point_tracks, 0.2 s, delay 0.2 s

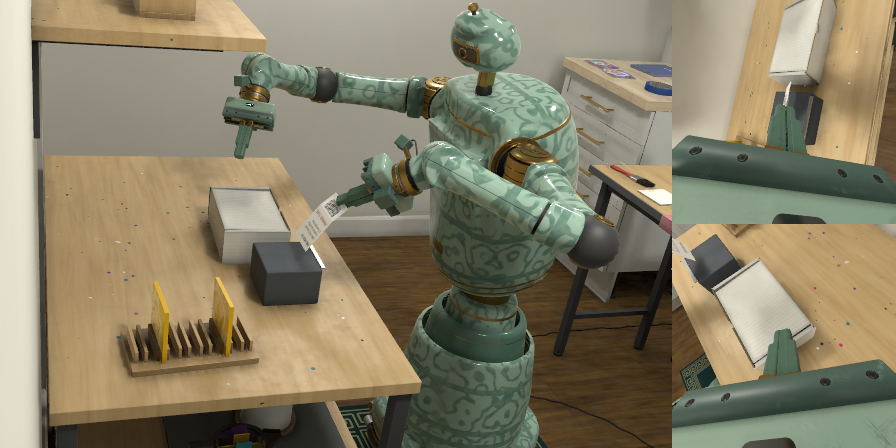R -211 -157 1846, -20 92 -33, -98 -18 8, 0. L 16 -43 1588, -83 29 47, 53 65 54, 0. Base. Camera 828, 13 -89 -43
0: (251.3, 103.7, 1.886)
1: (243.3, 152.2, 1.845)
2: (234.4, 150.6, 1.847)
10: (398.4, 180.0, 1.531)
11: (346.1, 203.7, 1.593)
12: (340.4, 196.7, 1.582)
base: (0.000, 0.000, 0.000)

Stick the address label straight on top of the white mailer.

0: (251.3, 103.7, 1.886)
1: (243.2, 152.3, 1.845)
2: (234.4, 150.7, 1.847)
10: (374.2, 169.1, 1.556)
11: (325.5, 194.6, 1.621)
12: (319.4, 187.8, 1.610)
